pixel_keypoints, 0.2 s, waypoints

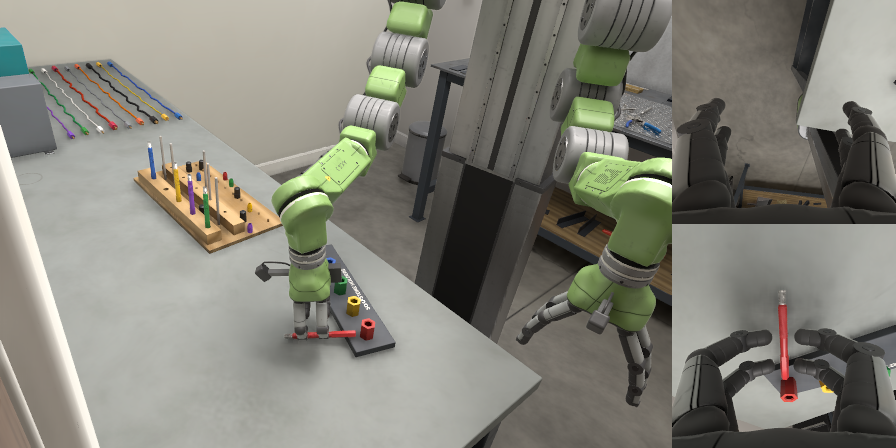R -37 182 882, 6 84 54, 3 -55 84, 21, tips 18 -19 131, 18 18 131, -18 18 131, -18 -18 130. L 338 185 677, -8 84 54, -76 -40 51, 126, tips 18 74 147, 18 -74 147, -18 -74 147, -18 74 147. Base. Camera 670, 8 -84 -54

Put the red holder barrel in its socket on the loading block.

R473574503478664503479639503t500500499i500500500m500500500r500500500 L775598501691657500798741500 B500500500
